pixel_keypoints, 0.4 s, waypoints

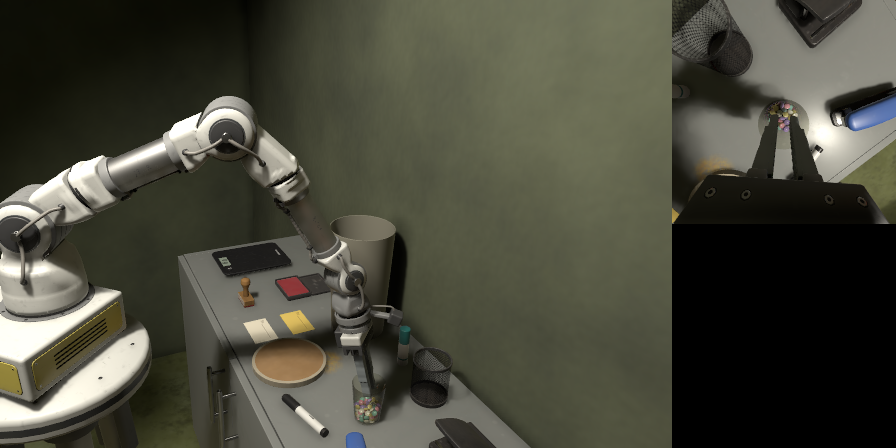R 65 323 1070, 20 93 31, -32 36 -88, 16. Camera 783, 3 -92 -38

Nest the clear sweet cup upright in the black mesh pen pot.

R520665501536729511527757491
